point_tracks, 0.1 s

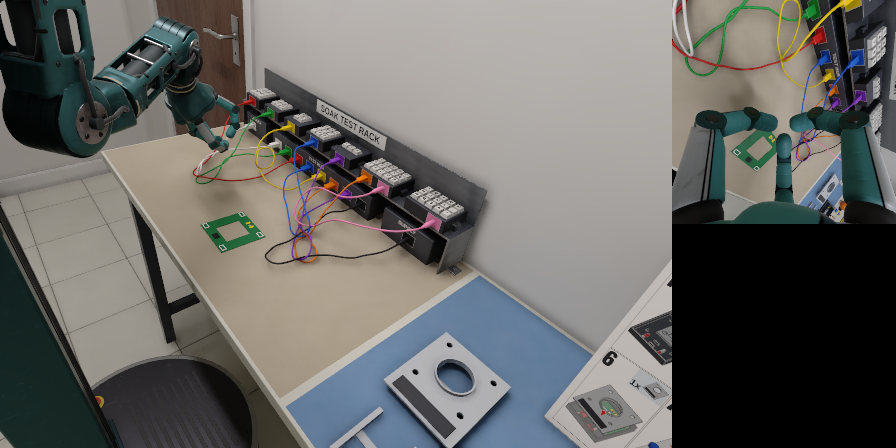R -238 -179 885, 42 56 72, 87 -1 -49, 17, tips 0 -17 136, 14 8 136, -15 9 136. Base. Camera 554, 9 -79 -60
0: (189.0, 98.9, 0.799)
1: (219.9, 142.4, 0.894)
2: (232.3, 140.5, 0.876)
3: (0.000, -0.017, 0.136)
4: (0.014, 0.008, 0.136)
5: (-0.015, 0.009, 0.136)
base: (0.000, 0.000, 0.000)

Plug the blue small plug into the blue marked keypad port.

0: (190.5, 87.3, 0.830)
1: (220.6, 129.1, 0.928)
2: (232.6, 127.3, 0.910)
